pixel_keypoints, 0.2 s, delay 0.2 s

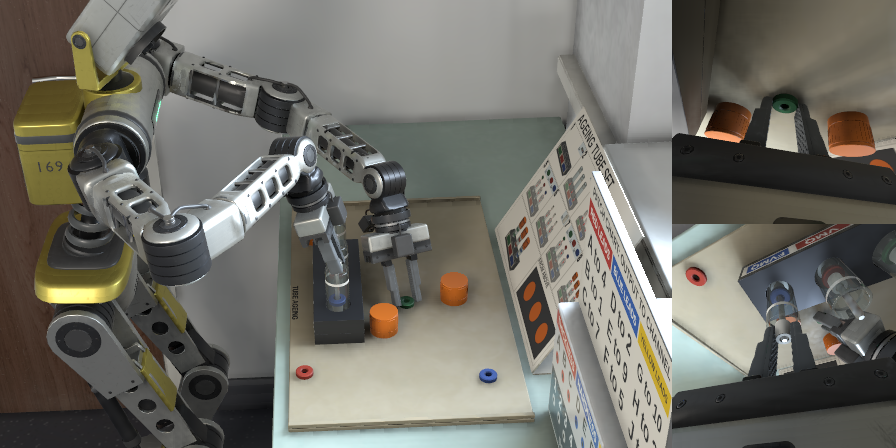R 0 63 1851, 32 81 49, 14 -55 82, 16. L 123 128 1964, 19 98 10, 94 -21 27, 27. Base. Camera 1214, -3 -84 -55

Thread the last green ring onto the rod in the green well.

R475467500498568497501543503 L556507500580603500557611500 B500500500
